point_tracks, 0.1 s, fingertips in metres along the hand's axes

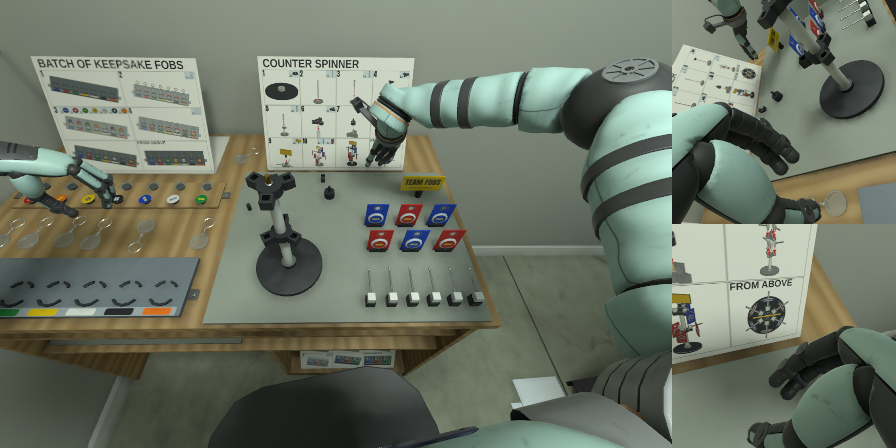R 98 -160 673, -41 51 76, 73 -32 60, 30, tips 13 18 104, 20 61 105, 5 61 105. L -372 -28 393, -2 61 79, -86 40 -32, 31, tips 13 -18 105, 20 -61 106, 6 -61 106. Base. Head -10 48. Camera 551, 2 -61 -79
0: (401.6, 123.2, 0.581)
1: (367.0, 162.1, 0.657)
2: (379.6, 158.8, 0.688)
3 thumb: (0.013, 0.018, 0.104)
4 index: (0.020, 0.061, 0.105)
5 middle: (0.005, 0.061, 0.105)
10: (9.4, 133.7, 0.299)
11: (66.4, 210.8, 0.385)
12: (106.0, 198.2, 0.402)
13 thumb: (0.013, -0.018, 0.105)
14 index: (0.020, -0.061, 0.106)
15 middle: (0.006, -0.061, 0.106)
base: (0.000, 0.000, 0.000)
head: (-0.181, 0.837)

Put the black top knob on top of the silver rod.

0: (363.0, 128.2, 0.593)
1: (345.5, 174.1, 0.668)
2: (352.3, 164.0, 0.701)
3 thumb: (0.013, 0.017, 0.104)
10: (8.7, 133.8, 0.298)
11: (66.1, 210.9, 0.385)
12: (105.7, 198.2, 0.401)
